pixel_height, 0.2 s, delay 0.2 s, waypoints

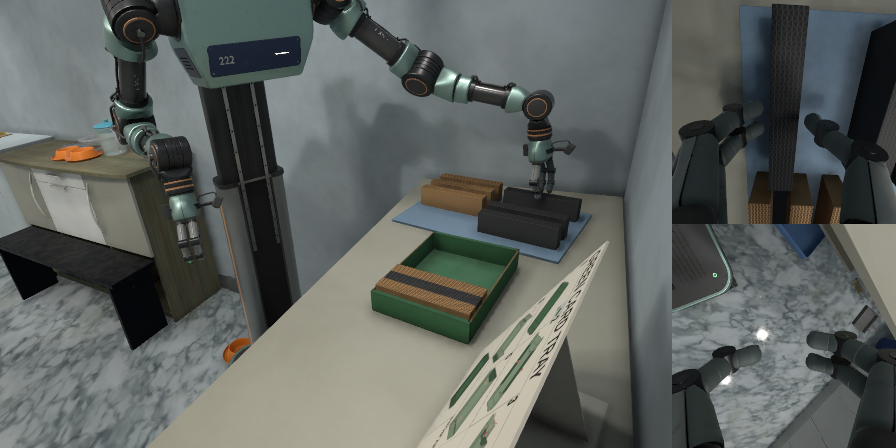R -346 441 806, 11 95 -28, 25 -30 -92, 40, tips 0 -29 130, 12 28 131, -12 28 131. L 527 471 1095, 11 99 -8, -66 1 -75, 41, tips 0 30 146, 12 -29 147, -12 -28 147. Base. Camera 547, -4 43 90, 100 9 0

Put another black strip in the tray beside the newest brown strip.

R197259106500500500499t500500500i500500500m500500500 L540192070500500500485t500492500i500507500m500508500 B500500500
